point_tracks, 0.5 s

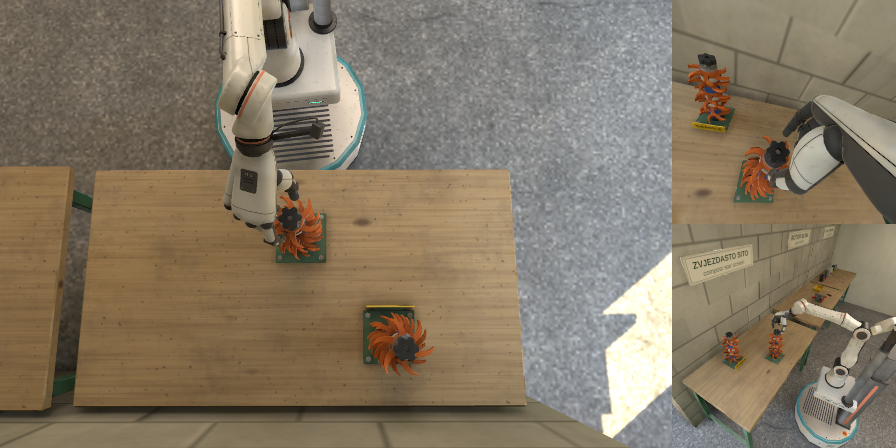R -103 -18 914, 24 24 94, -31 94 -16, 46, tips 19 21 176, 22 116 178, 9 61 101, -14 57 87, -31 57 80. Base. Camera 1214, 0 -17 -98
0: (263.5, 197.5, 0.801)
1: (291.1, 199.8, 0.919)
2: (280.7, 229.2, 0.908)
3: (0.019, 0.021, 0.176)
4: (0.022, 0.116, 0.178)
5: (0.009, 0.061, 0.101)
6: (-0.014, 0.057, 0.087)
7: (-0.031, 0.057, 0.080)
base: (0.000, 0.000, 0.000)

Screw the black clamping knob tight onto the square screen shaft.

0: (252.1, 156.6, 0.726)
1: (283.6, 164.5, 0.844)
2: (272.1, 196.4, 0.834)
3: (0.020, 0.020, 0.177)
4: (0.022, 0.114, 0.178)
5: (0.009, 0.062, 0.105)
6: (-0.014, 0.057, 0.094)
7: (-0.030, 0.056, 0.084)
